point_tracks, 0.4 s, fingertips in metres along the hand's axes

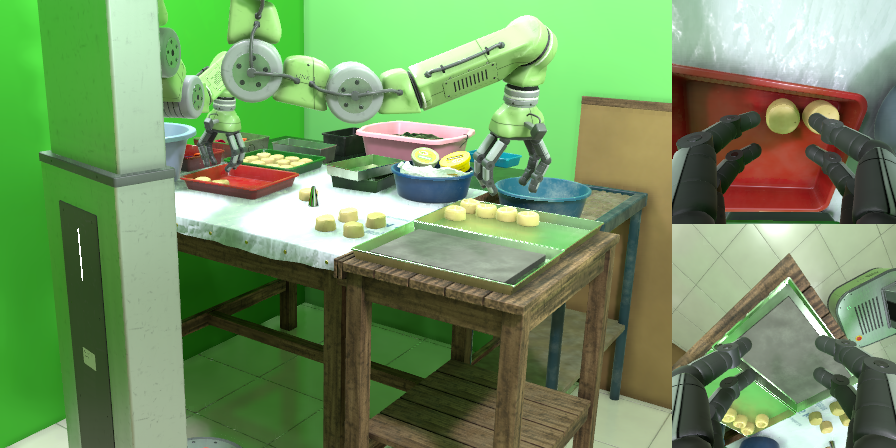R 314 -74 1442, -4 91 41, -96 7 -26, 62, tips 18 -39 147, 18 39 146, -18 39 146, -18 -39 146. L -310 -163 2141, -10 94 32, -92 -21 33, 46, tips 18 31 146, 18 -31 147, -18 -31 146, -18 31 146. Base. Camera 530, 1 -96 -28
0: (516.8, 118.3, 1.393)
1: (528.1, 180.9, 1.452)
2: (487.2, 183.5, 1.431)
3 thumb: (0.018, -0.039, 0.147)
4 index: (0.018, 0.039, 0.146)
5 middle: (-0.018, 0.039, 0.146)
6 ring: (-0.018, -0.039, 0.146)
10: (222.4, 118.8, 2.102)
11: (209.3, 160.3, 2.152)
12: (230.7, 164.8, 2.129)
13 thumb: (0.018, 0.031, 0.146)
14 index: (0.018, -0.031, 0.147)
15 middle: (-0.018, -0.031, 0.146)
16 ring: (-0.018, 0.031, 0.146)
base: (0.000, 0.000, 0.000)

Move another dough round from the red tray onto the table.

0: (516.9, 118.4, 1.393)
1: (528.2, 180.9, 1.452)
2: (487.1, 183.5, 1.431)
10: (222.1, 125.1, 2.108)
11: (209.0, 166.4, 2.158)
12: (230.3, 171.1, 2.135)
15 middle: (-0.018, -0.032, 0.146)
